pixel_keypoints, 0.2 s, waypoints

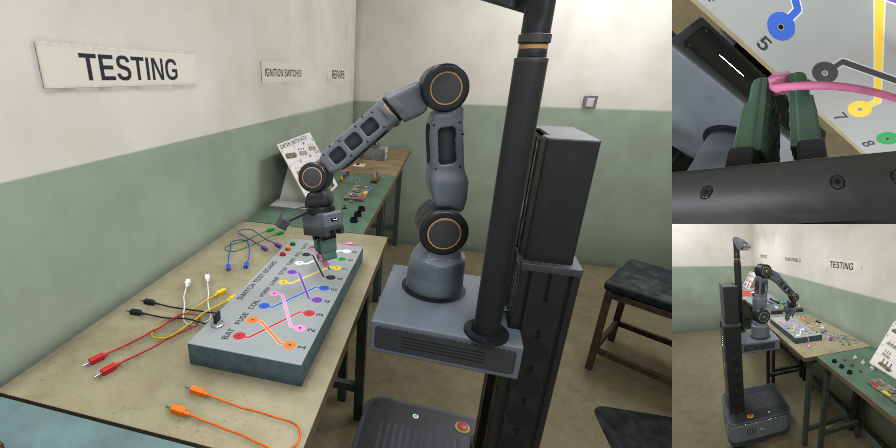R -23 73 990, 13 98 14, -61 -3 79, 11. Base. Camera 532, 2 -94 -34

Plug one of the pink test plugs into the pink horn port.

R481485408481568403476566394 B500500500
